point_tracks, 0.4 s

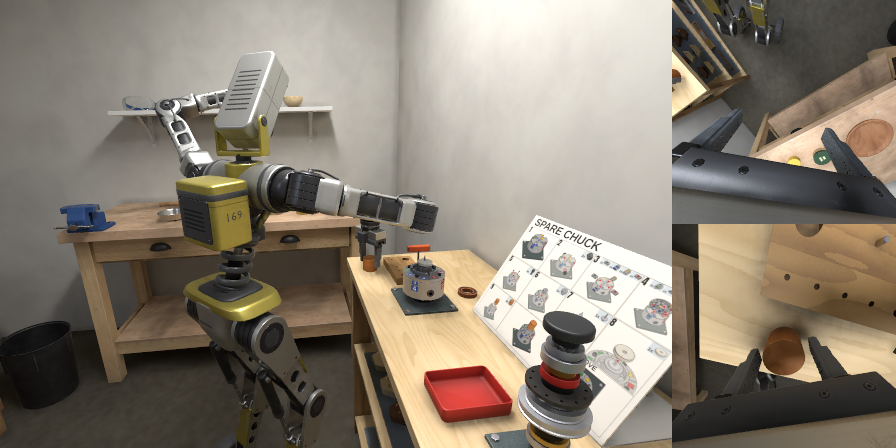R 120 129 1229, 2 96 28, 58 22 -79, 66. L -317 -291 1359, 3 96 28, -78 -16 60, 110. Base. Camera 509, -3 -96 -28
0: (369.2, 227.2, 1.195)
1: (361.3, 256.0, 1.263)
2: (377.3, 263.4, 1.196)
10: (251.0, 116.5, 1.325)
11: (243.6, 148.2, 1.398)
12: (264.9, 149.1, 1.320)
base: (0.000, 0.000, 0.000)

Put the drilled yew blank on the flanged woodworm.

0: (369.2, 227.1, 1.195)
1: (365.6, 257.9, 1.244)
2: (372.6, 261.1, 1.215)
10: (251.0, 116.5, 1.325)
11: (243.5, 148.2, 1.398)
12: (264.9, 149.1, 1.320)
